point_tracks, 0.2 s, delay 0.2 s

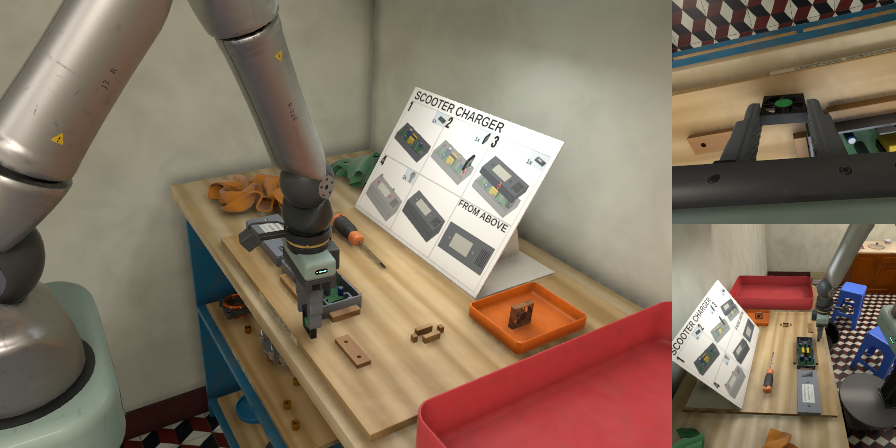R -42 138 915, -1 89 45, -37 -42 83, 39. Camera 1391, 1 -89 -45
0: (307.1, 244.1, 0.861)
1: (314.7, 321.5, 0.891)
2: (302.1, 300.9, 0.940)

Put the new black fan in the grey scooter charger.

0: (311.1, 211.1, 0.846)
1: (320.9, 288.2, 0.882)
2: (303.7, 274.0, 0.918)
